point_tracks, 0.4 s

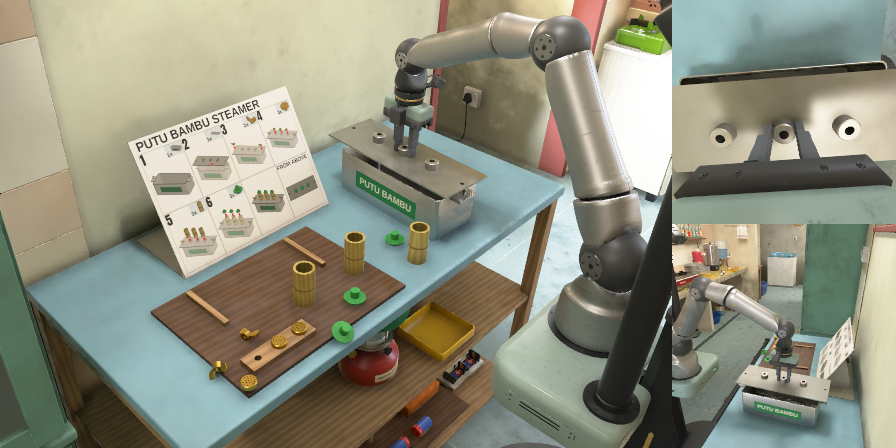R 161 -176 1566, -2 82 57, 67 43 -60, 31. Camera 896, 2 -82 -57
0: (408.1, 100.1, 1.498)
1: (396.0, 143.9, 1.581)
2: (411.9, 151.8, 1.550)

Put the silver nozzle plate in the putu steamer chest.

0: (411.1, 99.5, 1.503)
1: (400.6, 144.0, 1.583)
2: (413.2, 150.2, 1.559)
